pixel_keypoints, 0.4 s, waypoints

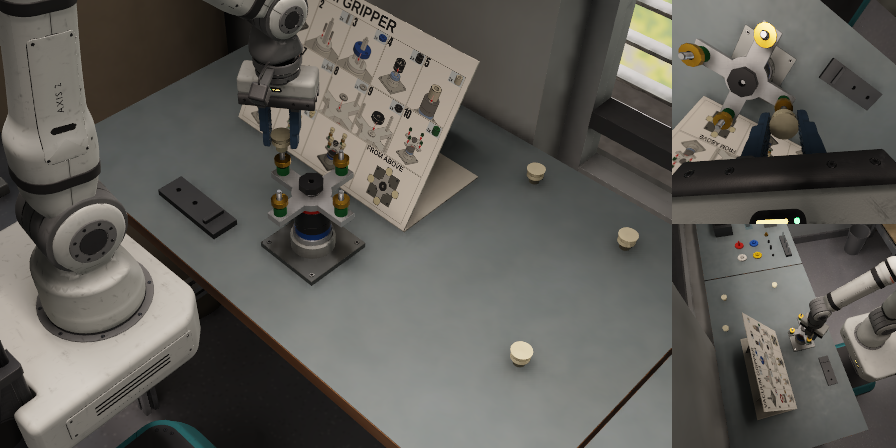R -83 -130 1364, 0 71 71, -99 -11 10, 30. Base. Camera 1068, 0 -70 -71

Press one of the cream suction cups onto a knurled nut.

R441277503458376504431373503 B500500500
